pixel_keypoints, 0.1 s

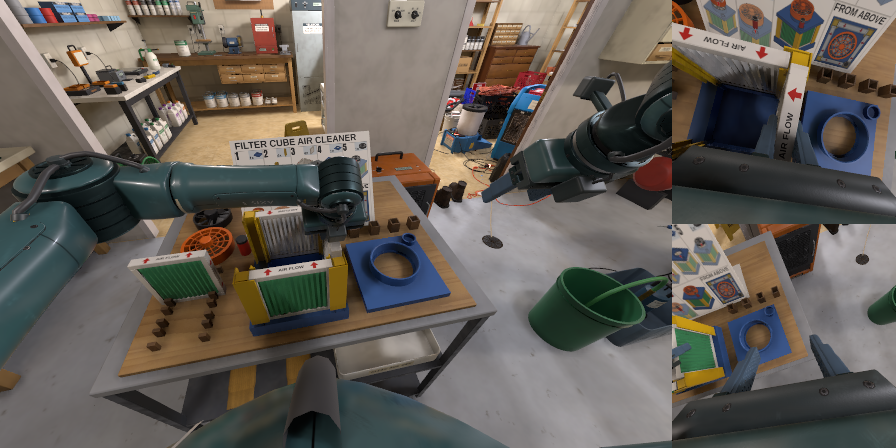R 292 -50 392, -3 26 96, 100 -4 4, 70. L -14 20 525, -9 36 93, 98 -12 15, 20. Base. Head -4 41. Camera 549, 0 -75 -66

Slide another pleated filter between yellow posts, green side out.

R751394500 L497488521500517515486521517 B500500500
